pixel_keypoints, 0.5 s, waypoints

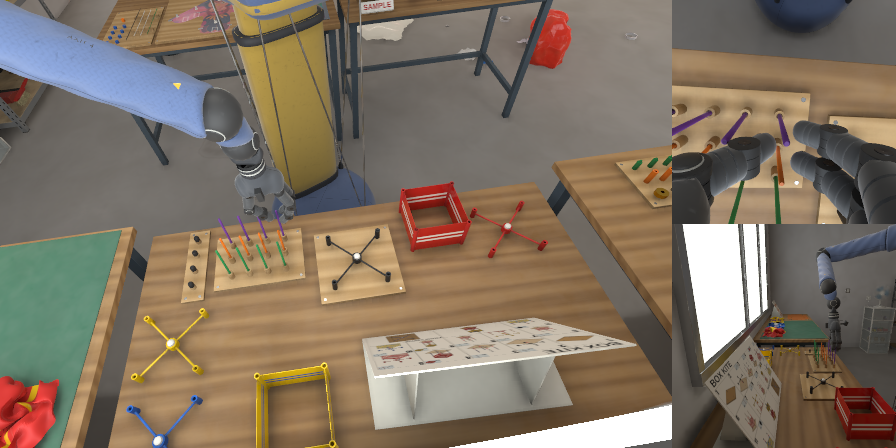R -159 -26 942, 13 53 84, 98 -19 -4, 13, tips 0 -19 177, 15 17 178, -15 17 178. Base. Camera 869, -7 -60 -80

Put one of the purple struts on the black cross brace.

R426441500436485500443483500t500510500i500491500m500489500 B500500500
